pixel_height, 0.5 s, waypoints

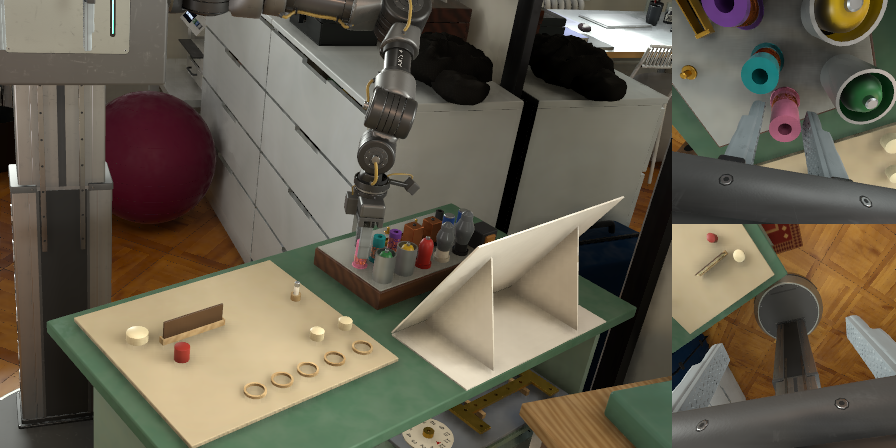R -385 416 1298, 0 100 0, -94 0 -34, 110. L 155 838 1542, 0 100 0, 9 0 -100, 36. Base. Camera 925, 6 46 89, 99 -12 0

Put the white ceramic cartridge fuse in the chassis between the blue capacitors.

R044040509 L361235113500499499499 B500500500
